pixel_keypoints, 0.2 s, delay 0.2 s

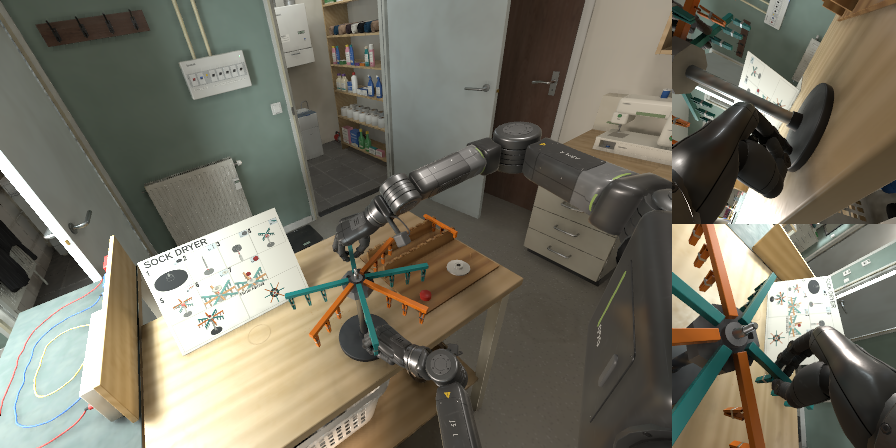R 41 80 805, 2 62 78, -99 12 -8, 8, tips 15 35 124, 24 59 125, 6 59 125, -10 43 56, -22 42 51. L 91 332 810, -53 58 62, 44 81 -38, 0, tips 21 -44 80, 17 -51 125, 6 -43 75, -10 -40 66, -22 -38 60. Base. Camera 758, -15 -82 -56

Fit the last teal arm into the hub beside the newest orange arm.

R531504483539545482525544492t499497500i500504500m500505500r500500500l500500500 L563665505535696504532685504t500500500i501503498m500500501r500500500l500500500 B500500500
